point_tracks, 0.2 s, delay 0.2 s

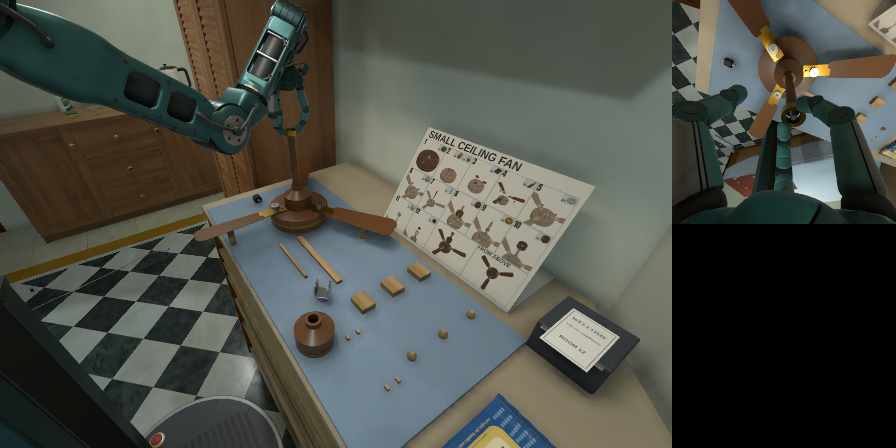R -126 -256 827, 2 82 58, 49 49 -72, 52, tips 0 -56 153, 22 13 155, -20 11 155. Base. Camera 566, -2 -81 -58
0: (281.0, 74.5, 0.758)
1: (281.4, 121.0, 0.853)
2: (292.2, 128.6, 0.801)
3: (0.000, -0.056, 0.153)
4: (0.022, 0.013, 0.155)
5: (-0.020, 0.011, 0.155)
base: (0.000, 0.000, 0.000)

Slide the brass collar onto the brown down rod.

0: (281.4, 77.6, 0.762)
1: (282.8, 124.2, 0.852)
2: (291.4, 130.3, 0.811)
3: (0.000, -0.056, 0.152)
4: (0.011, 0.007, 0.152)
5: (-0.010, 0.006, 0.151)
